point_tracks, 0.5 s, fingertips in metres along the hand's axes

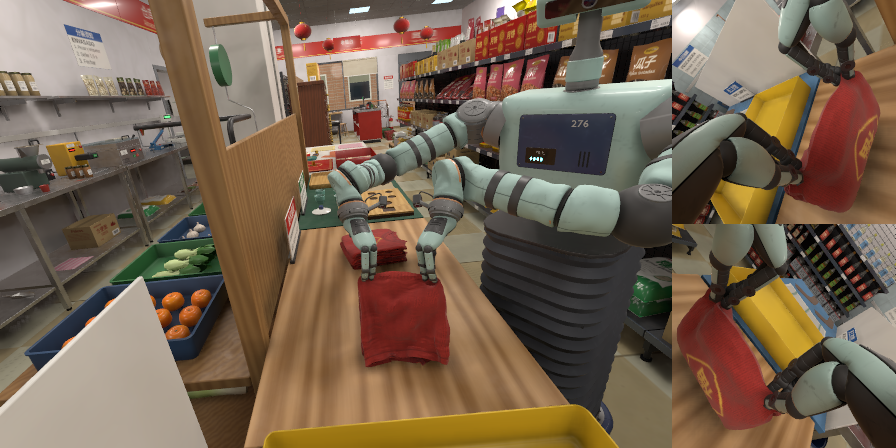R 65 102 645, 8 96 28, 13 27 -95, 0, tips 13 31 105, 18 43 106, 3 43 106. L 180 100 617, 8 96 27, 59 -27 76, 0, tips 13 -32 106, 19 -42 105, 2 -40 106. Base. Camera 1333, -10 -92 -37
0: (363.8, 216.5, 0.612)
1: (365.8, 271.4, 0.655)
2: (368.0, 275.5, 0.636)
3 thumb: (0.013, 0.031, 0.105)
4 index: (0.018, 0.043, 0.106)
5 middle: (0.003, 0.043, 0.106)
10: (428.0, 214.9, 0.584)
11: (429.8, 272.7, 0.624)
12: (425.9, 276.7, 0.609)
13 thumb: (0.013, -0.032, 0.106)
14 index: (0.019, -0.042, 0.105)
15 middle: (0.002, -0.040, 0.106)
base: (0.000, 0.000, 0.000)

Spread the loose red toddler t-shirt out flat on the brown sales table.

0: (362.8, 198.8, 0.581)
1: (365.2, 255.7, 0.631)
2: (367.3, 260.1, 0.612)
3 thumb: (0.015, 0.055, 0.095)
4 index: (0.016, 0.027, 0.098)
5 middle: (0.004, 0.035, 0.102)
10: (430.6, 197.2, 0.549)
11: (432.2, 257.4, 0.596)
12: (427.9, 261.8, 0.582)
13 thumb: (0.016, -0.059, 0.095)
14 index: (0.016, -0.027, 0.099)
15 middle: (0.004, -0.032, 0.101)
